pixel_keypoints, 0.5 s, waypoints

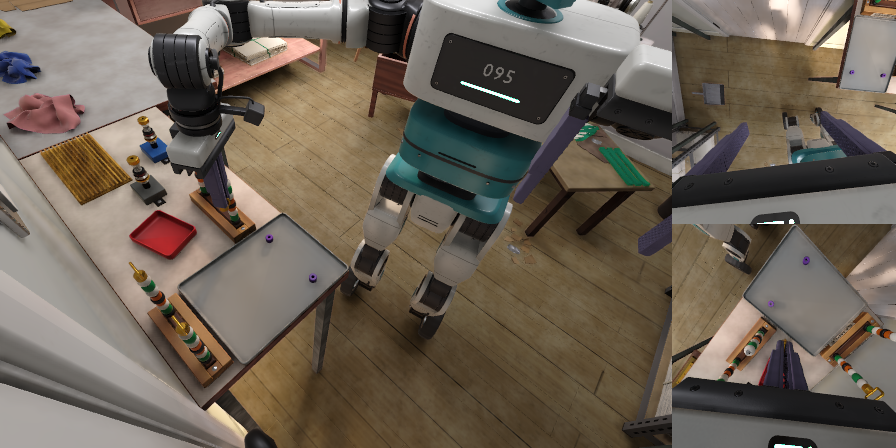R -216 -47 625, -8 61 79, -18 77 -61, 3. L 286 -10 382, -8 61 79, -87 -43 24, 128. Base. Camera 667, 8 -61 -79

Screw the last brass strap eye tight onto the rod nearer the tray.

R364327539381403530377413537 L838354501682446500816528500 B500500500
